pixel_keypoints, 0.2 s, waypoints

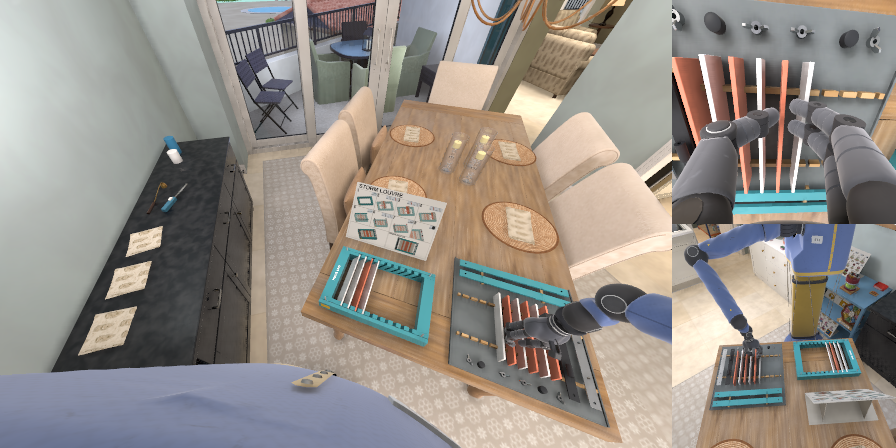R 652 418 815, -4 64 77, -93 -31 20, 12, tips 0 -18 176, 15 17 178, -15 17 178. Base. Camera 976, -1 -65 -76

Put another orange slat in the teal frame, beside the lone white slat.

R700659512683677509671669512t500500500i500500500m500500500 B500500500
